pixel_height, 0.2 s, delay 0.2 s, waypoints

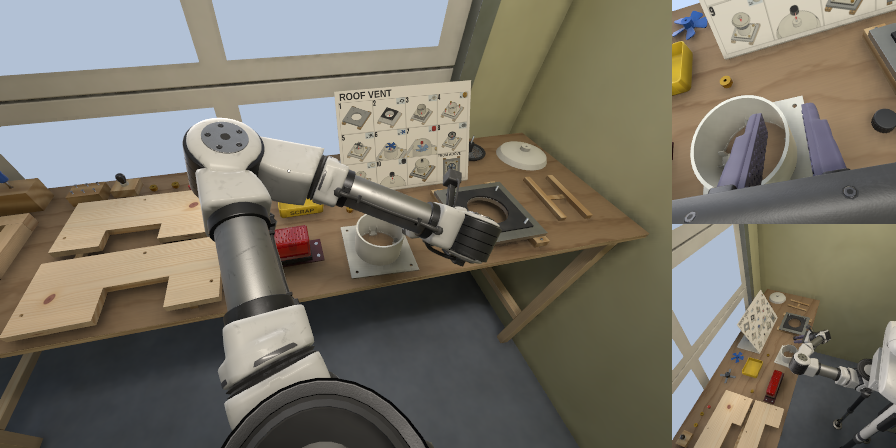R 177 457 462, -11 58 81, 99 0 14, 30. Base. Camera 605, 0 73 68, 100 0 0

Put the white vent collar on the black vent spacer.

R412214144500499500500 B500500500
